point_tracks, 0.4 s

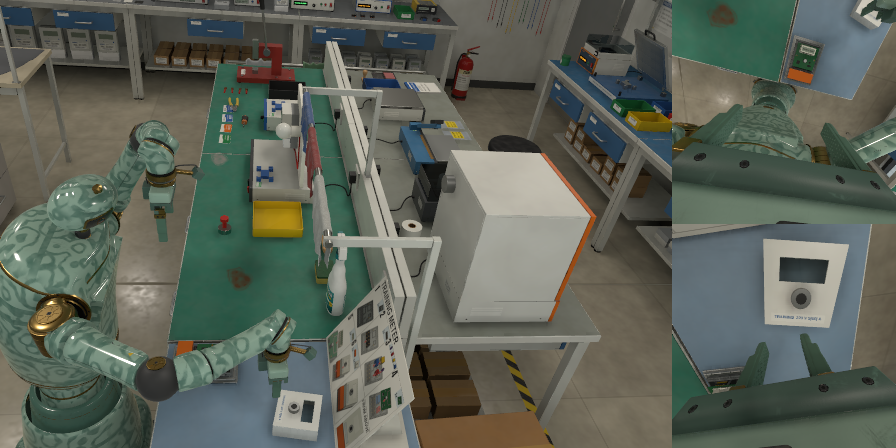R -158 416 1460, -9 80 59, 19 59 -78, 45. L -423 -4 1403, -10 81 58, 12 59 -80, 110. Base. Camera 2107, 9 -81 -58
0: (275.5, 352.7, 1.389)
1: (272.8, 373.5, 1.486)
2: (275.5, 394.0, 1.435)
10: (161.1, 180.3, 1.333)
11: (161.9, 237.2, 1.351)
12: (168.3, 206.4, 1.455)
base: (0.000, 0.000, 0.000)

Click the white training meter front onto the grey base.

0: (294.5, 362.8, 1.375)
1: (294.3, 383.1, 1.472)
2: (290.8, 404.2, 1.420)
